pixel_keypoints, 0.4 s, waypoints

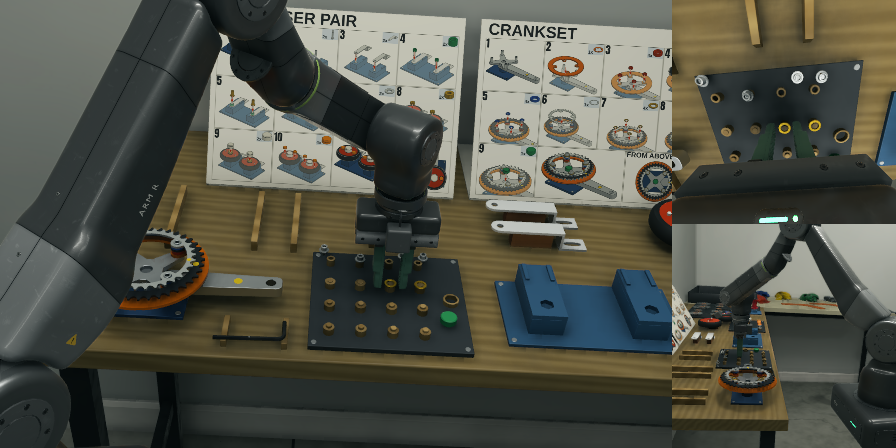R 77 77 1146, -6 82 57, 100 5 2, 24. Base. Camera 737, 5 -82 -57

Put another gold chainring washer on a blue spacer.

R561467497542572497565574497 B500501500
